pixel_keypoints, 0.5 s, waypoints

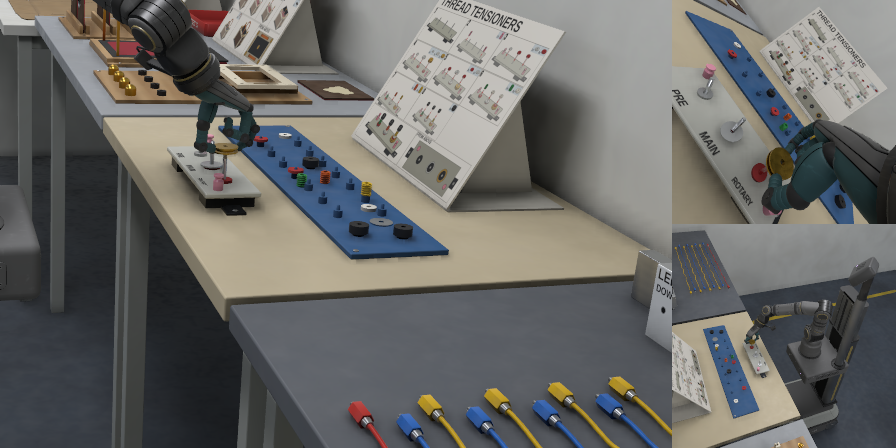R -152 -99 1559, -6 94 32, 86 -12 50, 19, tips 13 17 91, 14 59 92, 6 38 53. Base. Camera 470, 8 -95 -31

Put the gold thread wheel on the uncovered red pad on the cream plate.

R392302507382429509397426504t500506498i501491497m500500501 B500500500
